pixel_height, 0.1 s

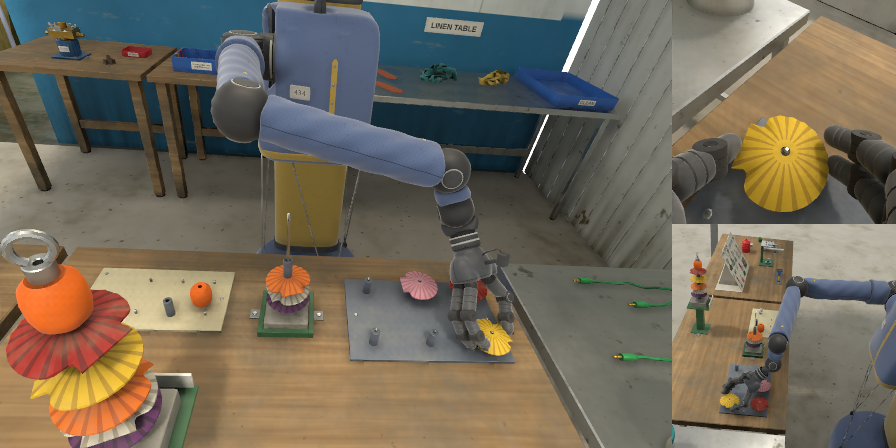R 375 608 482, 30 67 -68, -86 -12 -50, 76, tips 0 -50 177, 15 46 178, -15 51 178. Base. Camera 655, 5 60 80, 100 -9 0

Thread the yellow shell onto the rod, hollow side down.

R492329053500500500482t500509499i500495500m500491500 B500500500
